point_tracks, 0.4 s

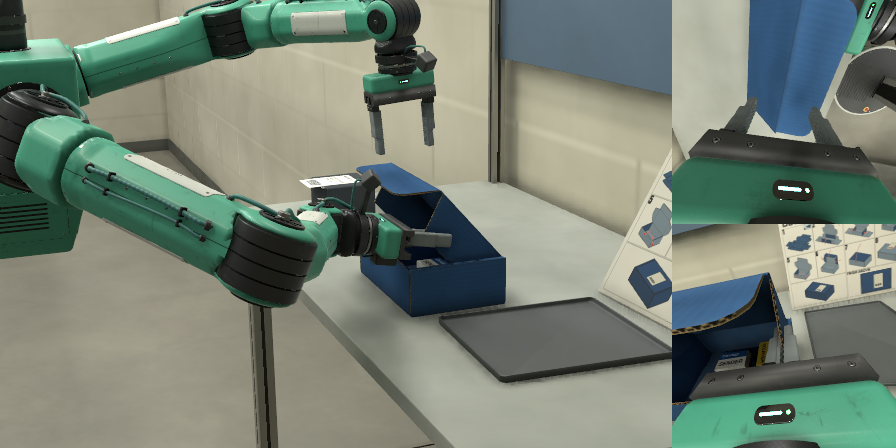R 169 24 1702, 94 6 33, 31 24 -92, 2. L 115 -137 1796, 11 95 28, -94 19 -27, 78. Base. Camera 602, -3 -96 -27
0: (371.1, 233.7, 1.662)
1: (438.4, 236.4, 1.712)
2: (443.9, 240.0, 1.691)
10: (396.7, 70.8, 1.763)
11: (376.4, 146.5, 1.783)
12: (430.2, 136.8, 1.810)
base: (0.000, 0.000, 0.000)

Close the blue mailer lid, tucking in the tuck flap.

0: (370.7, 233.8, 1.663)
1: (438.3, 236.1, 1.711)
2: (443.3, 239.4, 1.693)
10: (400.0, 71.1, 1.757)
11: (378.4, 146.7, 1.779)
12: (432.8, 137.6, 1.804)
